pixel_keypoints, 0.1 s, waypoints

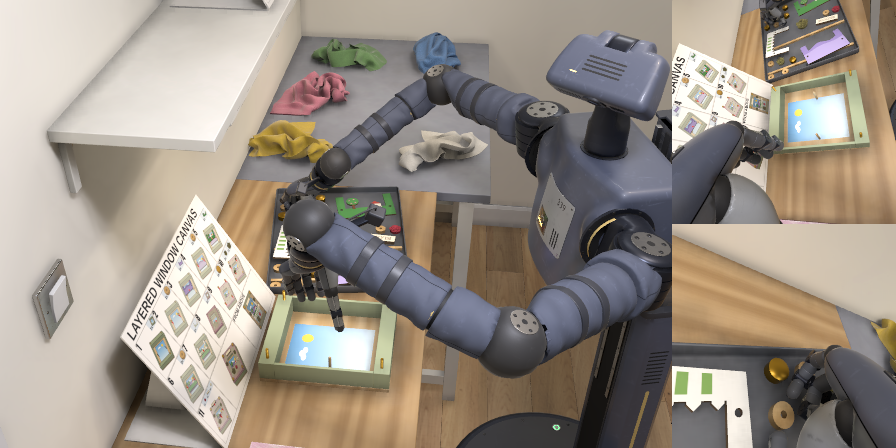R -89 -12 2004, 1 81 58, -78 -36 51, 19, tips 17 23 107, 17 71 107, 6 44 75, -10 40 66, -22 39 59. L -14 133 1275, 21 88 42, 30 35 -89, 96, tips 15 12 123, 21 -106 124, 4 -106 125, -13 -107 122, -28 -104 102. Base. Camera 1165, -2 -81 -59

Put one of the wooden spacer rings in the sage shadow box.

R462432500469495502459489499t500500500i501500501m500499499r500500500l501500500 L474525500502647500480599500 B500500500
